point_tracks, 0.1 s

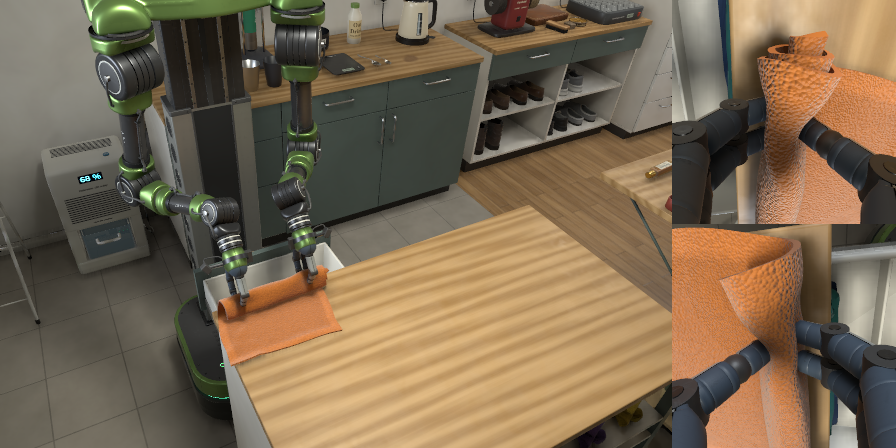R -249 194 1443, 6 88 47, -45 -40 80, 13, tips 0 -17 144, 12 14 146, -12 14 146. L -78 144 1512, 7 88 47, 45 39 -80, 12, tips 0 16 144, 12 -13 147, -12 -14 146. Base. Camera 1901, 2 -78 -62
0: (233.3, 258.3, 1.387)
1: (242.1, 300.3, 1.430)
2: (238.2, 293.9, 1.457)
3: (0.000, -0.017, 0.144)
4: (0.012, 0.014, 0.146)
5: (-0.012, 0.014, 0.146)
10: (302.3, 237.5, 1.456)
11: (308.9, 278.2, 1.499)
12: (304.1, 272.7, 1.525)
13: (0.000, 0.016, 0.144)
14: (0.012, -0.013, 0.147)
15: (-0.012, -0.014, 0.146)
base: (0.000, 0.000, 0.000)

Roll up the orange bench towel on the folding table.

0: (238.2, 265.0, 1.360)
1: (242.9, 301.1, 1.428)
2: (240.4, 295.9, 1.442)
3: (0.000, -0.011, 0.142)
4: (0.012, 0.009, 0.144)
5: (-0.012, 0.009, 0.144)
10: (307.8, 244.4, 1.427)
11: (309.3, 279.8, 1.496)
12: (306.3, 275.1, 1.510)
13: (0.000, 0.010, 0.142)
14: (0.012, -0.008, 0.145)
15: (-0.012, -0.008, 0.144)
